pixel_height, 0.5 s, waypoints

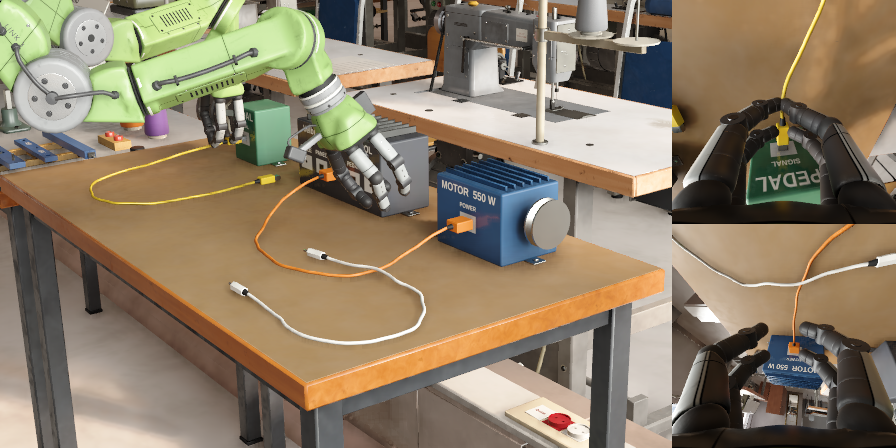R 50 449 1486, 48 88 9, -46 16 87, 34, tips 18 -25 146, 18 25 146, -18 26 147, -18 -25 147. L -240 513 2107, -8 99 14, -53 -16 84, 0, tips 18 2 147, 18 -8 148, -18 -13 146, -18 12 146. Base. Camera 573, -1 31 95, 100 3 0

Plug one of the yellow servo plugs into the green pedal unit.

R382192124500500500499t500500500i500500500m500500500r500500501 L222136061500500500501t500473482i500539472m500535479r500466479 B500500500
